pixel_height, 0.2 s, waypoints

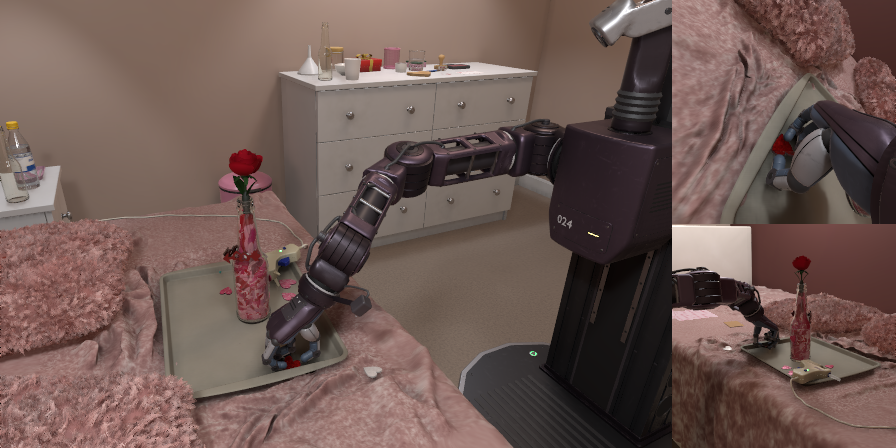R -62 510 583, 5 100 4, -93 6 -36, 13, tips 14 22 90, 14 56 92, 5 37 55, -11 43 96, -18 34 44. Camera 514, 0 42 91, 100 -1 0

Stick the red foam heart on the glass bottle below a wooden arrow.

R292365003502503505500t500500500i500499499m500500500r502495500l500500500
